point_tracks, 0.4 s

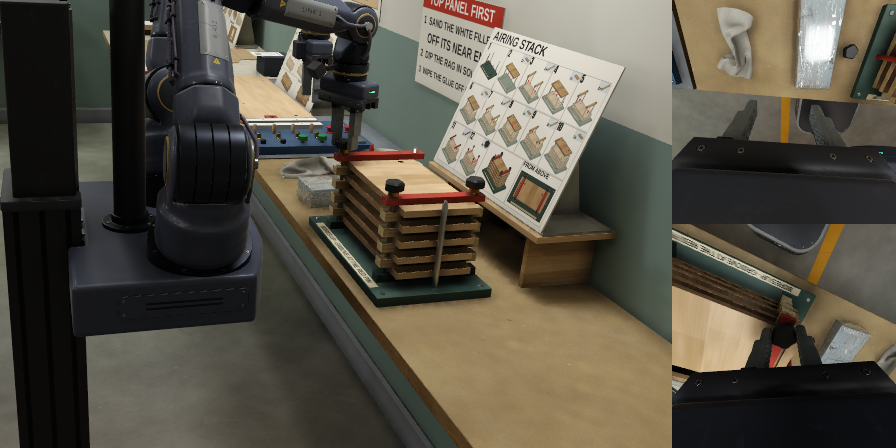R 17 -159 1556, -8 93 36, -74 -30 61, 30. L -54 -287 1783, -8 93 36, 32 36 -87, 66. Base. Camera 606, 8 -93 -36
0: (348.7, 78.0, 1.513)
1: (353.4, 143.3, 1.541)
2: (334.1, 137.2, 1.571)
10: (314.2, 37.1, 1.740)
11: (316.5, 96.8, 1.746)
12: (304.8, 88.1, 1.821)
base: (0.000, 0.000, 0.000)

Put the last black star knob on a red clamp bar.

0: (349.0, 75.2, 1.510)
1: (356.0, 141.4, 1.535)
2: (332.0, 133.9, 1.572)
10: (315.2, 38.3, 1.738)
11: (316.9, 98.2, 1.744)
12: (306.2, 89.4, 1.819)
